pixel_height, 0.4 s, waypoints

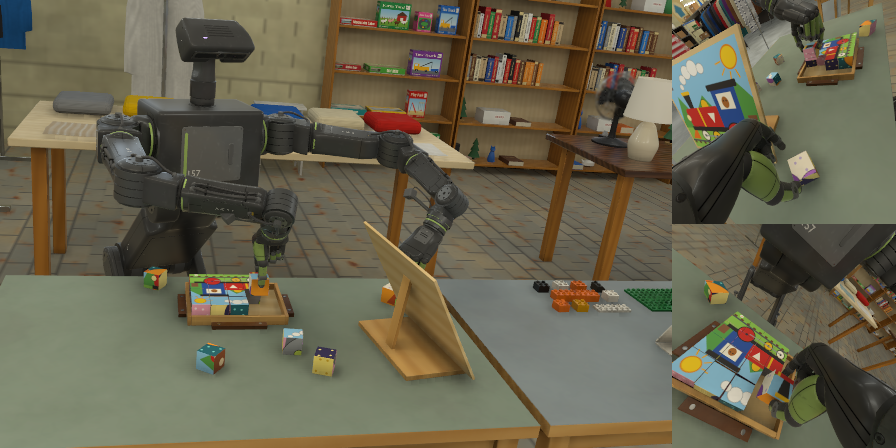R -100 647 1467, 0 100 -1, -22 1 98, 22, tips 15 20 124, 14 72 125, 7 43 68, -9 41 61, -21 40 55. L 230 670 1599, -17 98 12, 55 0 83, 34, tips 15 -13 125, 15 -80 125, 6 -43 74, -10 -40 66, -22 -39 59. Base. Camera 742, 4 33 94, 99 -11 0

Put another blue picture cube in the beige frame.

R259282079500499500485t499504499i501495499m500500500r499500499l500500500 L398284050500499500493t500495500i500505500m500500500r500500499l500500500 B500500500
